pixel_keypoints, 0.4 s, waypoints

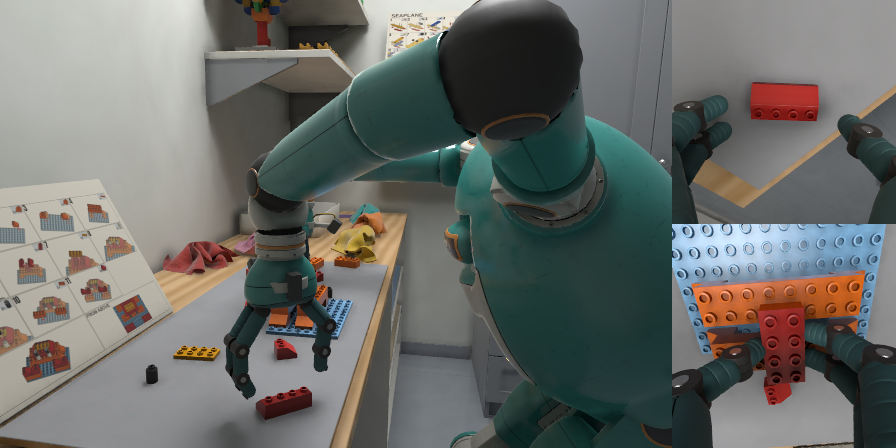R -74 115 923, -3 99 13, -18 12 -98, 25, tips 0 -21 144, 12 20 146, -12 21 146. L -65 181 600, 1 99 17, 86 -9 51, 85, tips 0 52 145, 12 -51 147, -12 -50 147. Base. Camera 338, 1 -99 -16

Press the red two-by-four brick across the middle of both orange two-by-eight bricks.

R462495499463585493458591507t500499500i500501500m500501500 L445577500485701502405734498t500500500i500500500m500500500 B500500500
